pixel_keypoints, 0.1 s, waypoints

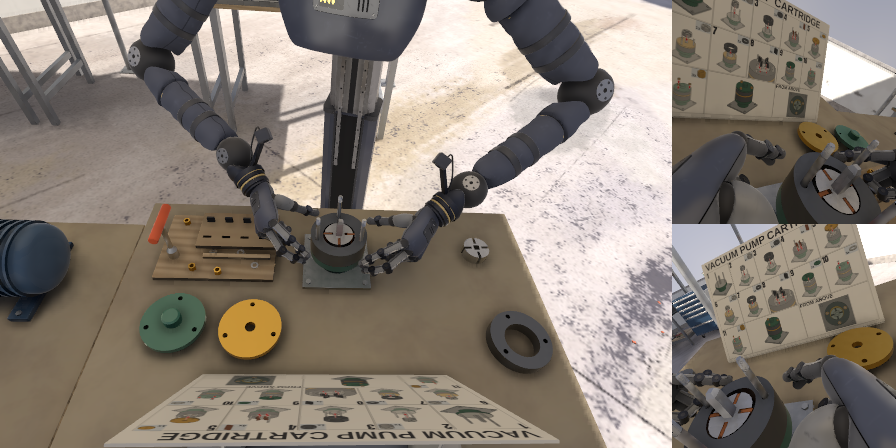R -56 19 738, 82 47 33, -16 74 -66, 96, tips 15 -12 123, 24 106 124, 6 106 125, -10 40 67, -22 39 60. L 67 37 731, -89 19 42, 15 -73 66, 96, tips 15 12 123, 23 -104 125, 6 -106 125, -10 -40 66, -21 -39 59. Base. Camera 1490, 6 -66 -75

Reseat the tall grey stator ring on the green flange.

R432472502489486501477550500t500500500i500500500m500500500r500500500l500500500 L579507505523493504516559505t500500500i500498500m500499500r500501499l500500500 B500500500
